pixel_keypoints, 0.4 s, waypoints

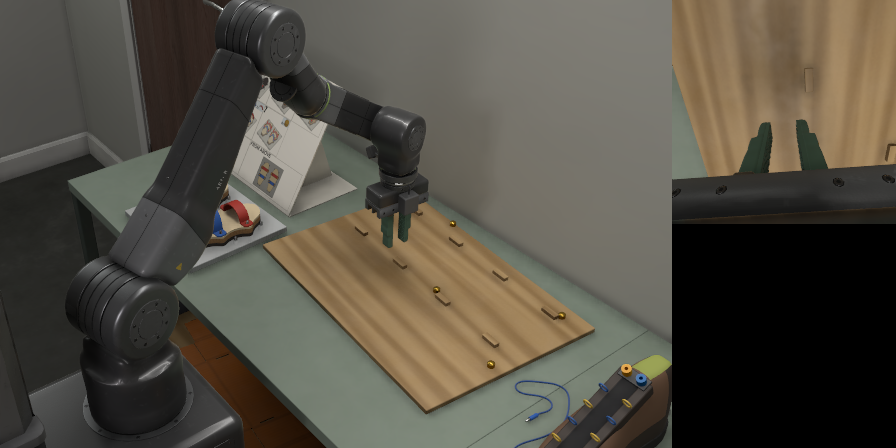R 112 25 1694, 0 83 56, 84 -30 45, 25. Base. Camera 1071, -1 -83 -55

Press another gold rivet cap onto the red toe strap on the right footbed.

R602483497589569497607558497 B500500500
